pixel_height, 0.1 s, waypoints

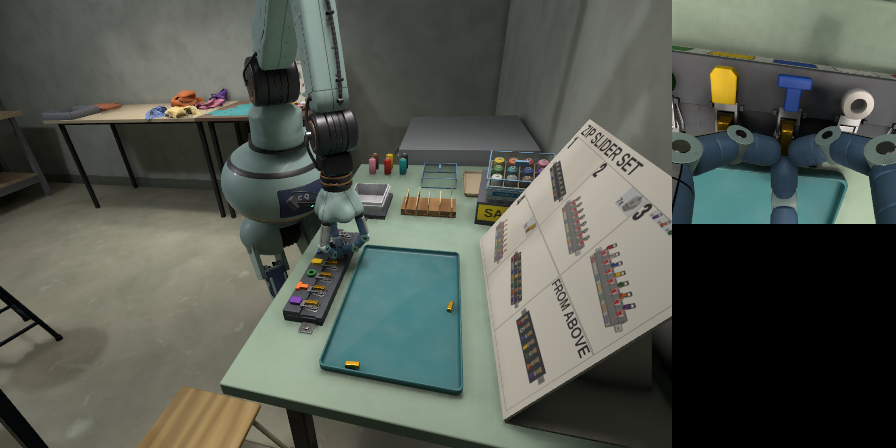R -18 405 616, 0 100 0, 63 0 78, 4, tips 0 -11 133, 9 7 134, -6 4 133. Base. Camera 433, -4 48 88, 100 8 0

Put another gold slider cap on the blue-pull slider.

R341252027500500500496t500501500i499499499m500500500 B500500500
